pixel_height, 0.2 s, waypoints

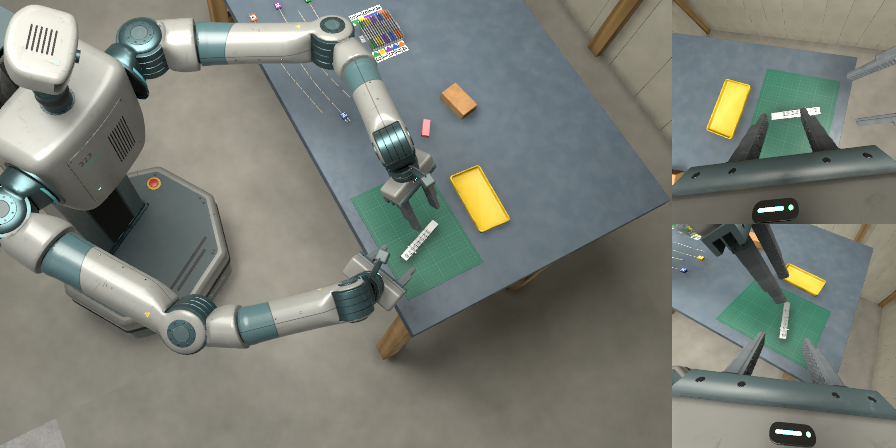R 226 1366 426, 45 72 53, 76 0 -65, 70. L 297 1360 542, 42 87 -25, -64 9 -77, 60. Camera 1482, 6 93 35, 100 -6 0

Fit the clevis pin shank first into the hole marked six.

done
